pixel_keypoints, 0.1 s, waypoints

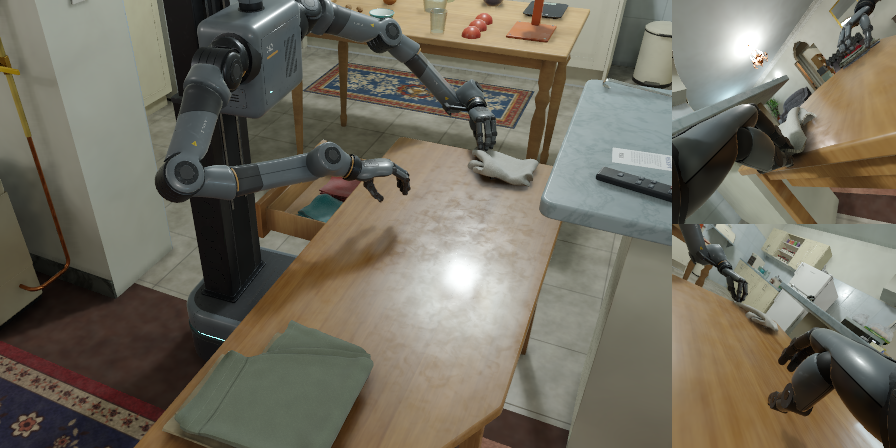R 140 -86 1644, 41 67 61, 87 -50 -4, 44, tips 17 17 124, 26 77 124, 6 77 125, -15 77 121. L 453 -242 1962, 9 99 -5, -10 6 99, 0, tips 15 -39 125, 24 -54 126, 6 -52 125, -13 -47 121. Base. Camera 1657, -1 -82 -57

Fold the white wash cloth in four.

R535399500541459500564439500t500500500i500500500m500500500r500500500 L640324497643381498645379498t506462481i498525489m500512494r499499500 B500500500
